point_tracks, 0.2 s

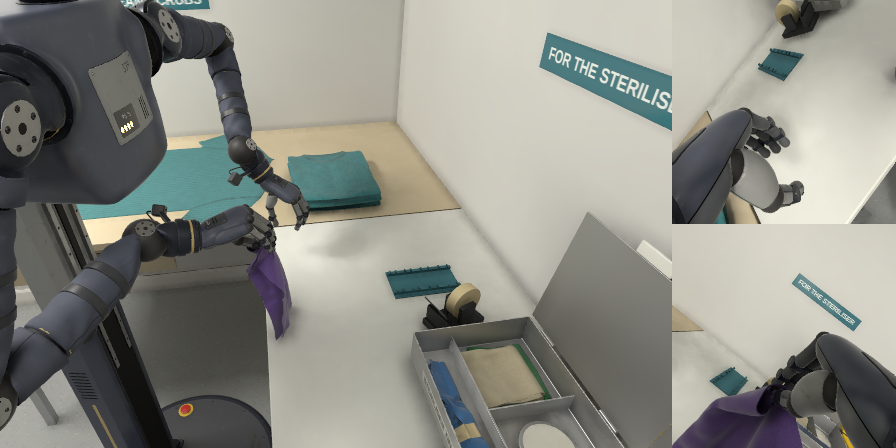R -137 33 872, 61 46 64, 67 -73 -12, 0, tips 15 36 126, 21 51 126, 4 50 127, -12 47 122, -27 49 110. L -131 -1 1184, 1 83 55, -98 -11 19, 45, tips 15 -17 124, 21 -77 125, 4 -76 125, -12 -77 121, -28 -80 109. Base. Camera 1611, -1 -83 -56
0: (217.1, 210.5, 0.795)
1: (261.8, 243.4, 0.873)
2: (268.4, 236.0, 0.871)
3: (0.015, 0.036, 0.126)
4: (0.021, 0.051, 0.126)
5: (0.004, 0.050, 0.127)
6: (-0.012, 0.047, 0.122)
7: (-0.027, 0.049, 0.110)
10: (282.2, 182.8, 1.117)
11: (274.2, 221.2, 1.190)
12: (297.3, 223.9, 1.178)
13: (0.015, -0.017, 0.124)
14: (0.021, -0.077, 0.125)
15: (0.004, -0.076, 0.125)
16: (-0.012, -0.077, 0.121)
17: (-0.028, -0.080, 0.109)
base: (0.000, 0.000, 0.000)

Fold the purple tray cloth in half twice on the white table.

0: (203.1, 216.3, 0.799)
1: (249.1, 248.9, 0.876)
2: (255.7, 241.6, 0.873)
3: (0.016, 0.049, 0.122)
4: (0.020, 0.043, 0.124)
5: (0.004, 0.045, 0.124)
10: (282.2, 182.9, 1.117)
11: (274.3, 221.3, 1.190)
12: (297.4, 224.0, 1.178)
14: (0.021, -0.076, 0.125)
